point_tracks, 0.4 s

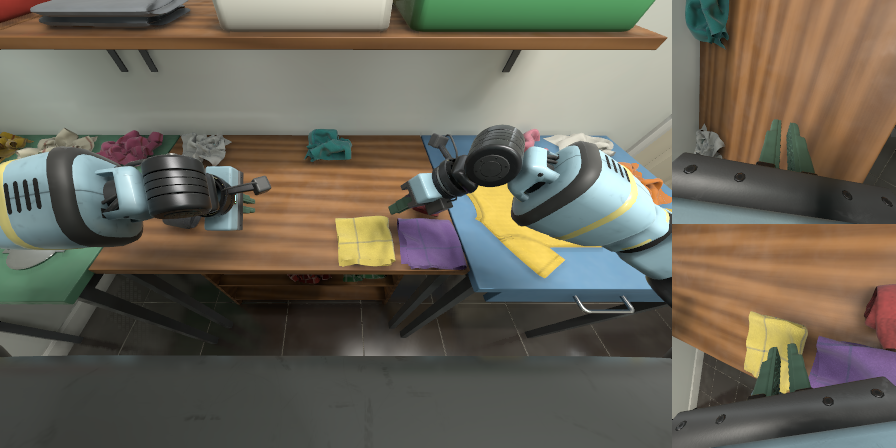R 140 -36 507, -46 31 83, 84 -15 53, 11. L -197 -42 505, 6 3 100, 0 100 -3, 9. Base. Head 0 54. Camera 1270, 0 -58 -81
0: (442.3, 182.6, 0.408)
1: (391.8, 208.0, 0.499)
2: (401.3, 206.4, 0.515)
10: (216.5, 197.1, 0.385)
11: (247.7, 211.1, 0.505)
12: (247.9, 198.1, 0.506)
base: (0.000, 0.000, 0.000)
head: (0.002, 0.949)

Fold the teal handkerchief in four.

0: (433.0, 181.8, 0.408)
1: (388.3, 205.6, 0.508)
2: (396.7, 201.4, 0.521)
10: (235.3, 191.9, 0.399)
11: (261.0, 207.5, 0.518)
12: (261.5, 193.5, 0.519)
head: (0.001, 0.948)
